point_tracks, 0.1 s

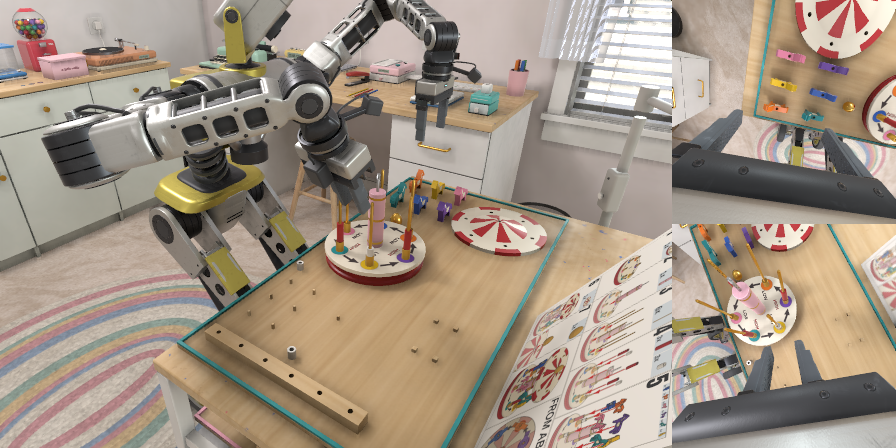R 29 -37 722, 33 62 71, 68 37 -64, 30. L 230 -231 1093, 0 87 50, -56 41 -72, 110. Base. Camera 527, 0 -87 -50
0: (327.4, 144.1, 0.637)
1: (342.1, 194.7, 0.738)
2: (364.3, 205.3, 0.706)
10: (435.5, 77.2, 1.033)
11: (418.3, 135.2, 1.046)
12: (440.5, 121.4, 1.139)
base: (0.000, 0.000, 0.000)

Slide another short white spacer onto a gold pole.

0: (309.9, 173.6, 0.625)
1: (329.0, 221.3, 0.725)
2: (349.8, 233.8, 0.692)
10: (435.5, 77.2, 1.033)
11: (418.4, 135.2, 1.046)
12: (440.5, 121.4, 1.139)
